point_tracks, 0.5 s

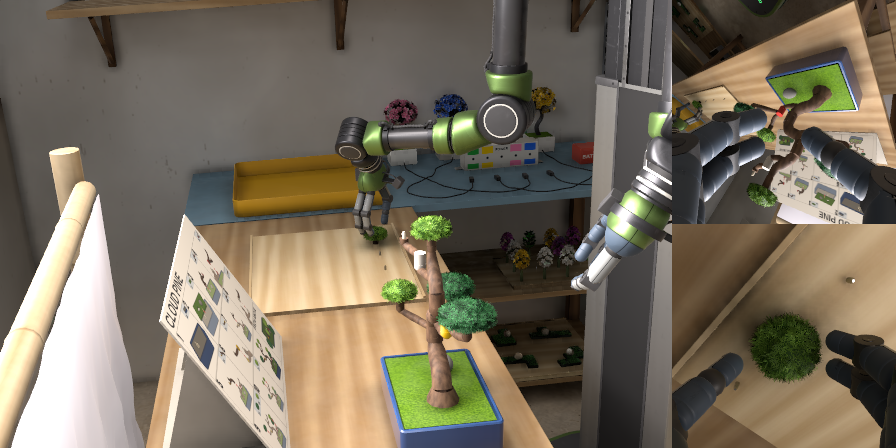R 94 -1 1947, 6 94 34, -57 32 -76, 60, tips 0 -39 145, 12 38 147, -12 38 147. L 316 57 1037, -25 54 80, -48 65 -59, 26, tips 0 22 145, 12 -21 147, -12 -21 146. Base. Camera 734, -6 -94 -34
0: (372.2, 174.1, 1.906)
1: (383.5, 217.4, 1.978)
2: (365.3, 228.1, 1.917)
3: (0.000, -0.039, 0.145)
4: (0.012, 0.038, 0.147)
5: (-0.012, 0.038, 0.147)
10: (637.8, 215.9, 0.941)
11: (580.1, 280.4, 1.024)
12: (591.2, 255.8, 1.051)
13: (0.000, 0.022, 0.145)
14: (0.012, -0.021, 0.147)
15: (-0.012, -0.021, 0.146)
base: (0.000, 0.000, 0.000)

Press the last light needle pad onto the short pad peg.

0: (372.7, 180.3, 1.911)
1: (381.9, 224.4, 1.977)
2: (367.7, 232.9, 1.929)
3: (0.000, -0.030, 0.145)
4: (0.012, 0.029, 0.147)
5: (-0.012, 0.029, 0.147)
10: (637.9, 215.9, 0.941)
11: (580.2, 280.4, 1.024)
12: (591.2, 256.0, 1.051)
13: (0.000, 0.022, 0.146)
